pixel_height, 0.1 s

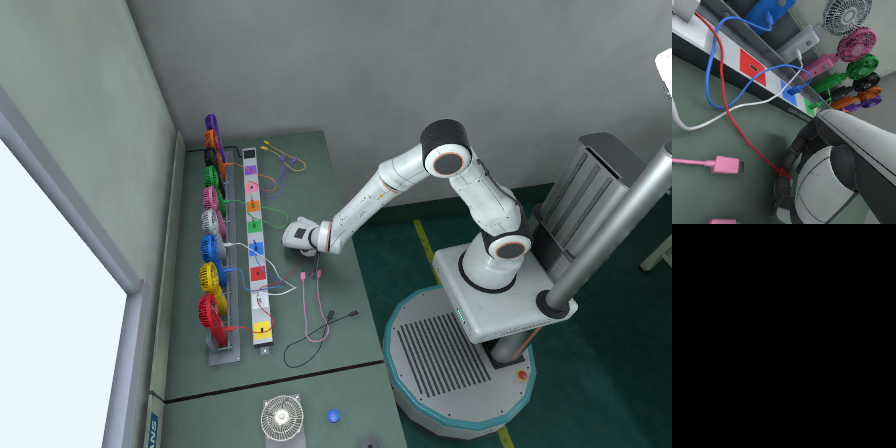R -121 1136 820, 11 94 33, -90 -5 44, 2, tips 24 49 154, 26 82 156, 9 62 104, -14 58 92, -30 56 83. Base. Camera 1137, -1 77 64, 100 1 0

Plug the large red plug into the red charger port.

R303250006500500500498t500502500i500497500m500499497r500500496l500500497 B500500500
